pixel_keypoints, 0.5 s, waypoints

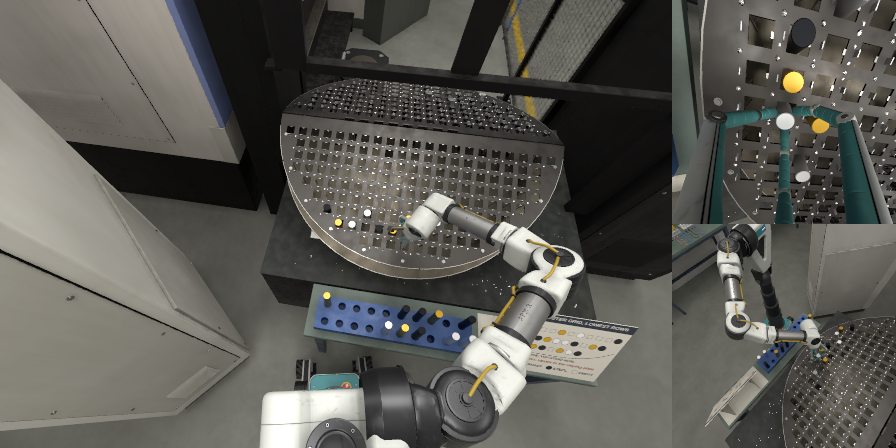R 278 35 1261, 7 13 99, 47 -88 8, 26, tips 0 -19 198, 18 10 199, -16 10 199. Base. Camera 1366, 0 -48 -88

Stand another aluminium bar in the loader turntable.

R573535437564554438571531445t500491501i506504500m492504500 B500500500
